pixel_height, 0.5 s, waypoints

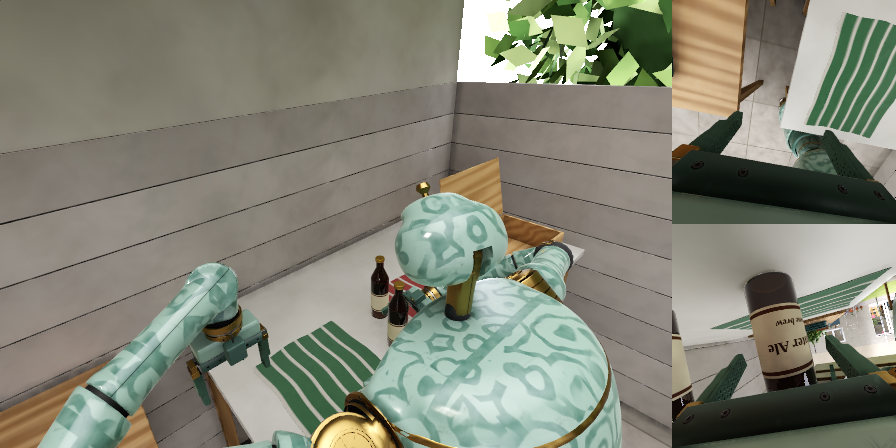R 144 738 812, -84 37 -39, 41 -2 -91, 110. L -212 535 457, 0 100 1, 77 -1 64, 110. Base. Camera 827, -2 44 90, 100 5 0

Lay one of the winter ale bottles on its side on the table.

R395321089500500500420 L236376292
